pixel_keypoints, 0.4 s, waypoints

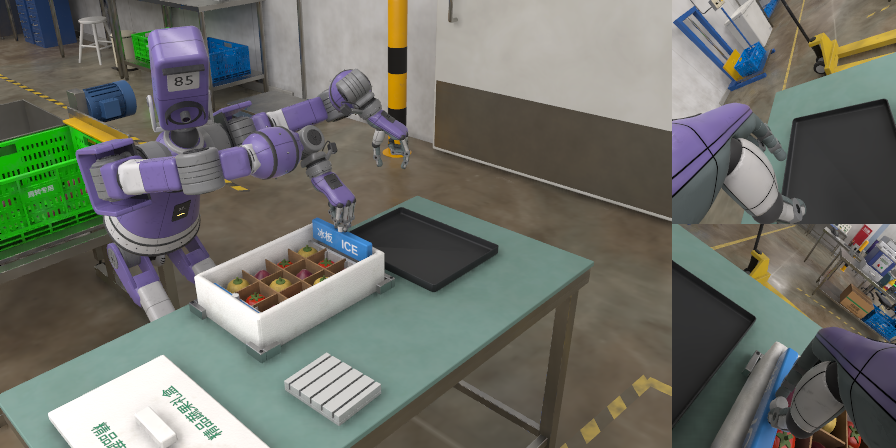R 15 4 1666, 3 88 47, 67 33 -67, 5, tips 15 31 124, 16 56 125, 7 45 63, -11 43 55. L 146 -160 1767, 3 89 46, -95 -11 28, 31, tips 15 -15 124, 15 -79 125, 6 -43 74, -10 -40 66. Base. Camera 905, -4 -89 -46

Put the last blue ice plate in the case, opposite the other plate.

R504441503503506501508509504t501514495i502486494m500500500r500500500 L554342500t500500499i500500500m500500500r500500500 B500500500
